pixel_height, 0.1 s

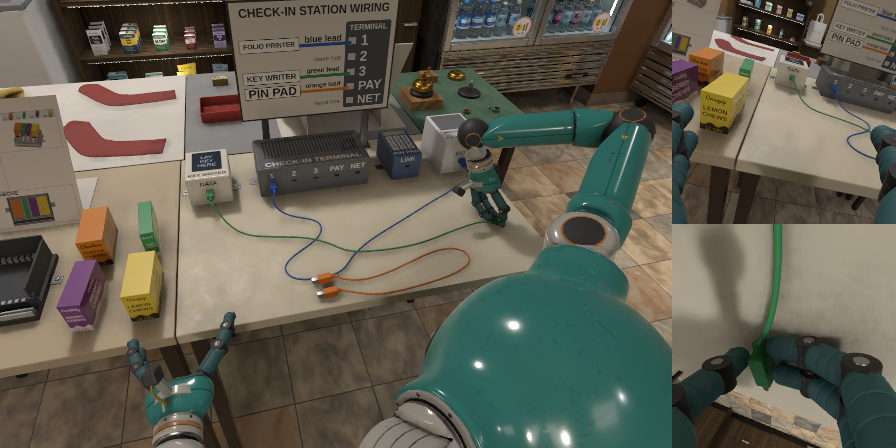R 418 711 822, 38 91 -19, -36 34 87, 14, tips 0 -34 146, 12 -4 138, -12 -2 140. L -223 582 374, -24 11 96, 94 -21 26, 126, tips 0 75 145, 12 -74 147, -12 -74 147. Base. Camera 721, 2 67 74, 100 -3 0

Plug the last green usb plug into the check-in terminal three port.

R491216008500500500486t500514501i500498496m500499499 L182335139
